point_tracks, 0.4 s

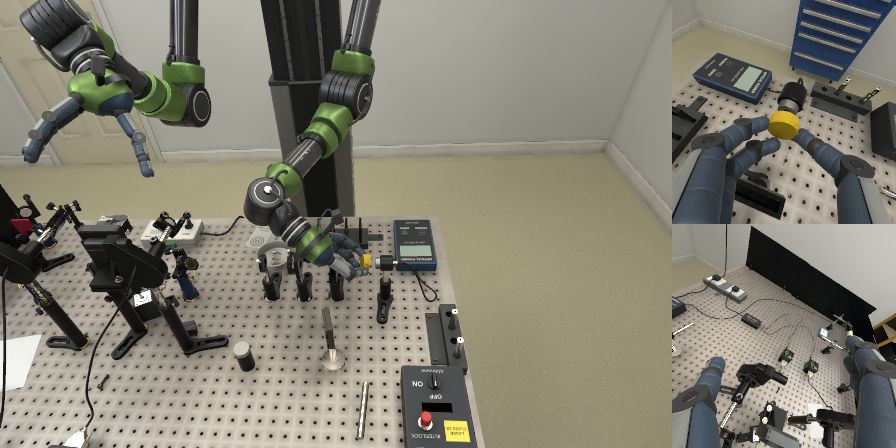R -361 -96 607, 6 95 -31, -86 -11 -50, 126, tips 0 -75 146, 12 74 147, -12 74 147. L 49 84 853, 77 37 52, 22 60 -77, 19, tips 0 20 145, 12 -23 147, -12 -10 143. Camera 751, -6 -75 -66
0: (101.3, 90.0, 0.644)
1: (145.5, 167.1, 0.644)
2: (31.4, 148.7, 0.571)
3: (0.000, -0.075, 0.146)
4: (0.012, 0.074, 0.147)
5: (-0.012, 0.074, 0.147)
10: (312.3, 243.1, 0.791)
11: (360.8, 269.6, 0.838)
12: (355.8, 256.8, 0.868)
13: (0.000, 0.020, 0.145)
14: (0.012, -0.023, 0.147)
15: (-0.012, -0.010, 0.143)

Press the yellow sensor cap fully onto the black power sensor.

0: (101.2, 90.0, 0.644)
1: (145.4, 167.1, 0.644)
2: (31.3, 148.7, 0.571)
10: (317.0, 244.8, 0.798)
11: (365.6, 267.6, 0.847)
12: (363.2, 259.0, 0.865)
13: (0.000, 0.011, 0.143)
14: (0.012, -0.008, 0.142)
